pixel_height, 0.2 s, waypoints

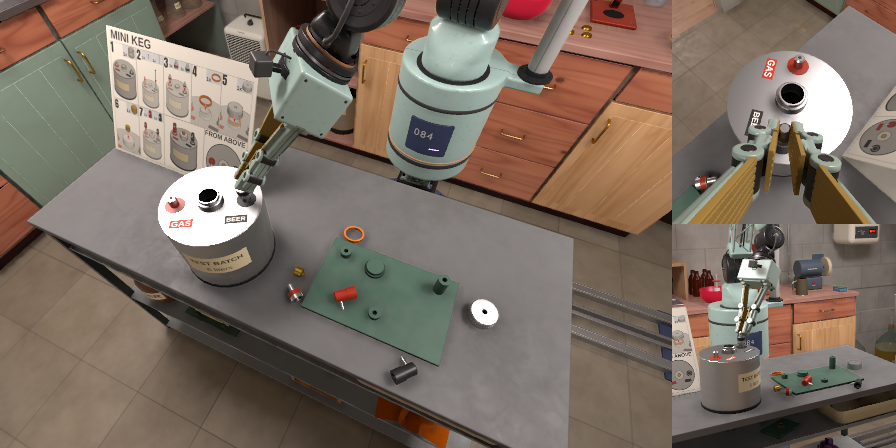R -150 437 406, -56 82 -12, -20 0 98, 13. Camera 671, 1 82 57, 100 -1 0

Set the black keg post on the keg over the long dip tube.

R248177228500500500495
